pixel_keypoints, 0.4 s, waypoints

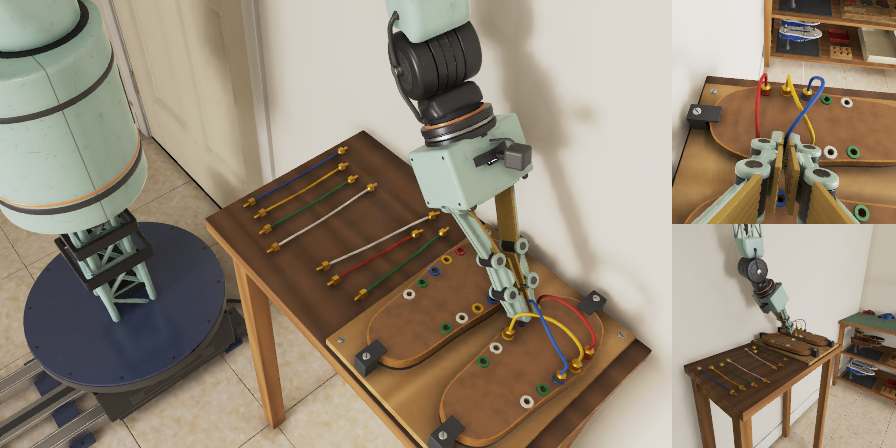R 242 102 825, 37 89 25, -81 45 -39, 2. Base. Camera 760, 0 -66 -75

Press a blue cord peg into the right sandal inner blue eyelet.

R651489499687601502672618498 B500500500
